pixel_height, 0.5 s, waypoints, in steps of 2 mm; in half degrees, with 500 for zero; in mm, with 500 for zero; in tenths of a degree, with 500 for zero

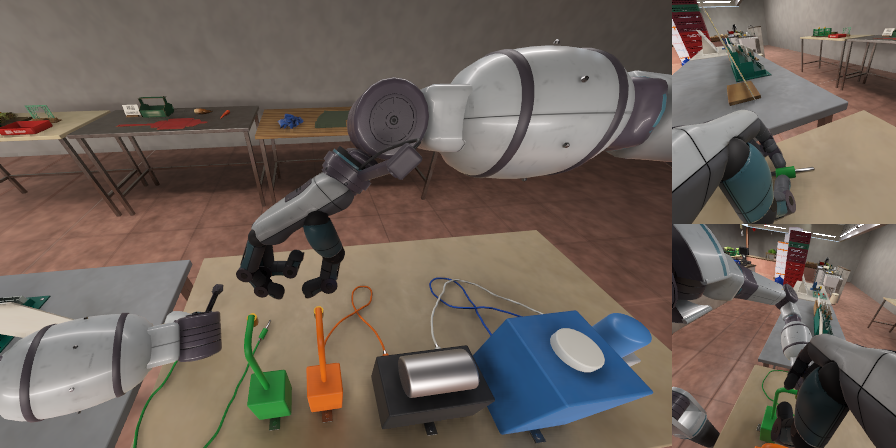R -57 292 188, 1 93 -38, -100 0 -3, 10, tips 24 37 134, 26 80 135, 9 55 93. L -396 691 351, 1 90 44, 100 0 -3, 2, tips 24 -41 133, 27 -71 135, 9 -54 85. Base. Camera 1548, 0 65 76, 100 0 0

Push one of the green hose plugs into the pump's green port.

R294294628500500500499t500499500i500501500m500500500 L237303436500540500498t500497499i501503499m500499496 B500500500
